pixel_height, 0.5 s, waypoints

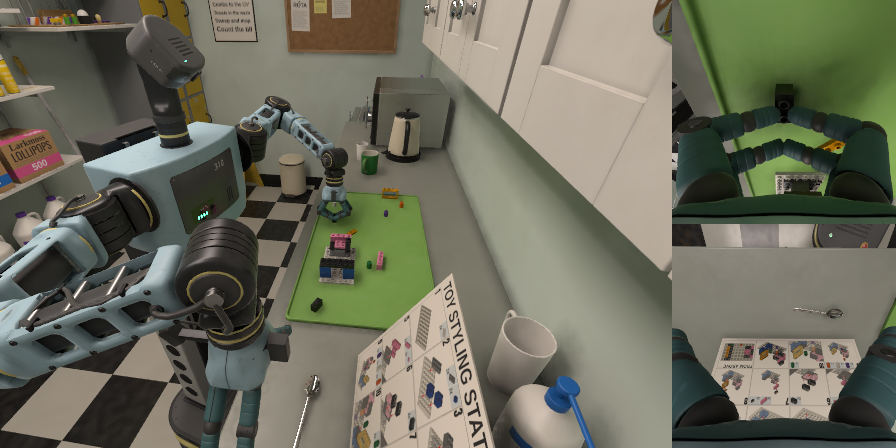R -105 414 224, 0 100 0, 12 0 99, 112, tips 19 -95 113, 19 94 113, -19 94 113, -19 -94 113. L -7 618 954, -1 99 -17, 100 0 -7, 6, tips 19 11 108, 19 -11 108, -19 -6 107, -19 6 107. Base. Camera 636, 0 55 83, 100 0 0

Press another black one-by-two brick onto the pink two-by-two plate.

R254394222i500500500m500500500r500500500 L333211072500500500494t500494496i500508495m500506495r500495496
